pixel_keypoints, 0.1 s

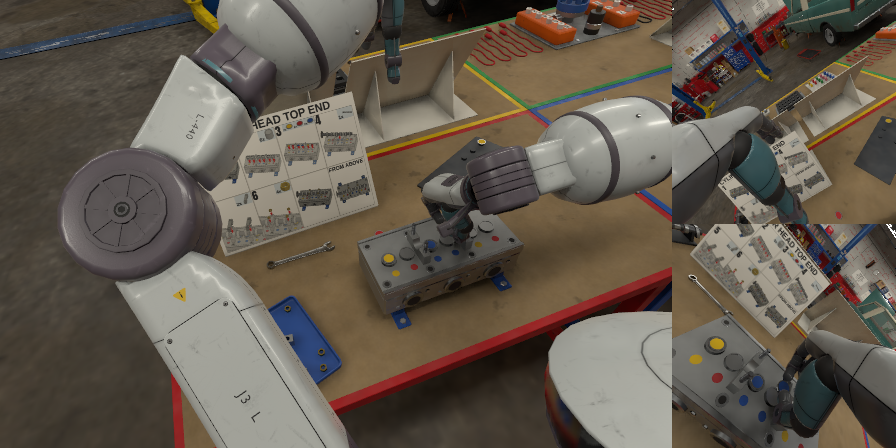R 228 6 799, 26 59 76, -42 -64 64, 7, tips 24 37 134, 27 75 135, 9 55 82. L 72 -298 692, 9 67 73, 32 68 -66, 119, tips 22 14 152, 30 -130 154, 6 -130 154. Base. Camera 752, -9 -67 -73

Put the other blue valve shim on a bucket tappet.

R607457513613518514607508508t501504499i501496498m500501499 L538140500 B500500500
